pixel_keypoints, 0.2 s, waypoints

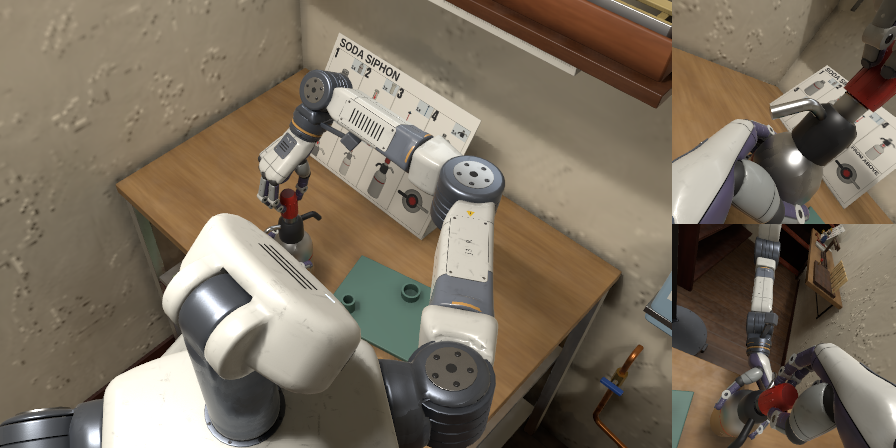R -88 -46 1308, 3 63 77, -83 45 -34, 24, tips 15 28 123, 24 66 124, 6 67 125, -9 40 62, -21 40 56. L -78 52 1431, 88 -15 46, 42 70 -57, 70, tips 15 -5 125, 21 -90 126, 4 -90 125, -12 -92 122, -27 -91 108. Base. Camera 1240, -1 -64 -77

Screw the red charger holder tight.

R446394500460460495444464505t501516495i499492497m500490497r500500497l500500498 L406552500469557503454517497t500473498i499512500m500505499r501505500l501500500 B500500500
